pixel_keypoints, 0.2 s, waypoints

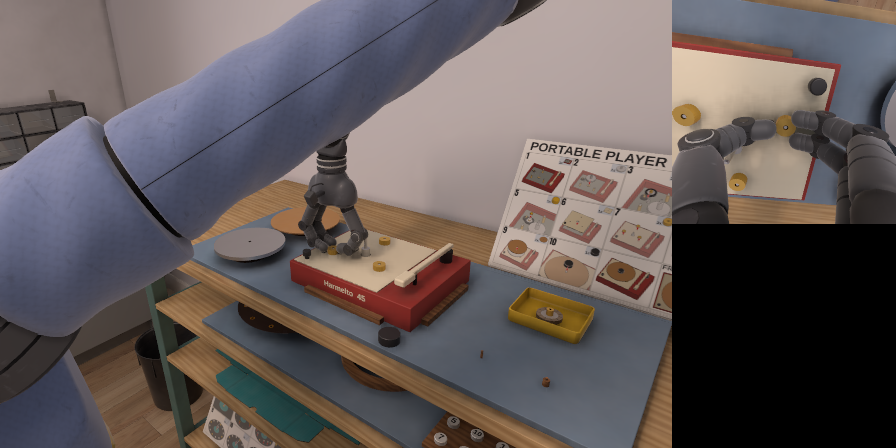R -4 56 993, 2 92 38, -80 -21 57, 16, tips 0 -21 159, 15 18 160, -15 17 160. Base. Camera 506, -3 -92 -39

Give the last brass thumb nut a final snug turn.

R496459500500539504494535496t500504500i500498500m500497500 B500500500
